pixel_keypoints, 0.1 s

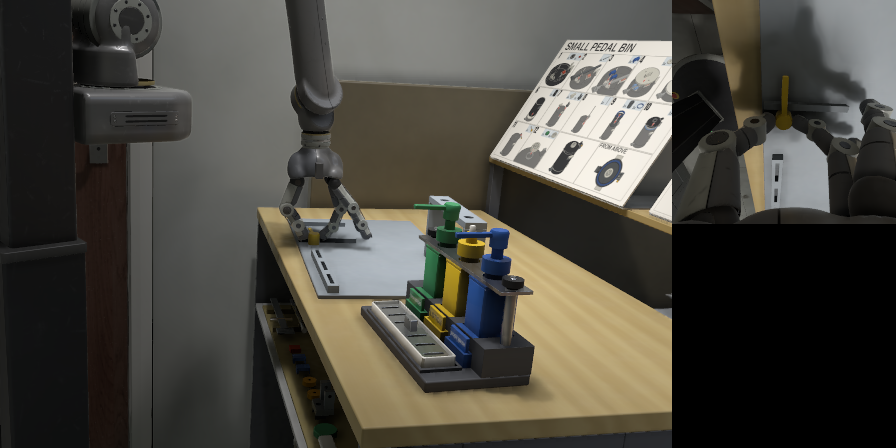R -46 12 1499, -2 97 25, 99 -2 17, 21, tips 0 -23 176, 30 105 171, 0 20 177, -30 105 171. Base. Camera 1234, 6 -97 -24

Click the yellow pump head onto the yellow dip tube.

R479412497472498498484497496t500509496i500494504m500484494r500494504 B500500500
